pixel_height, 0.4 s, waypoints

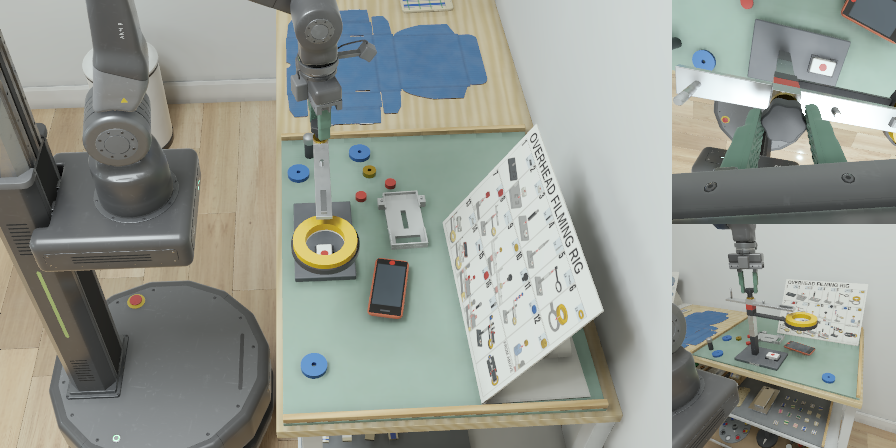R -36 982 1101, 0 100 0, 35 0 -94, 36. Base. Camera 1285, -1 75 66, 100 1 0

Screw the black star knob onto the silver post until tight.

R319124301500500500511 B500500500
